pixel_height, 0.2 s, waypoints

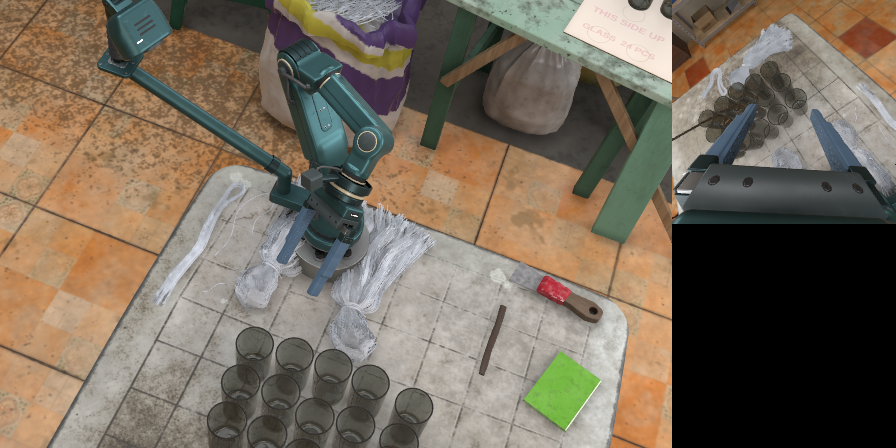R 82 1294 788, -40 73 -55, -52 32 79, 80. Camera 1538, 9 82 56, 99 -11 0

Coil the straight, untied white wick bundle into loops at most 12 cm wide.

R295275246500499505500
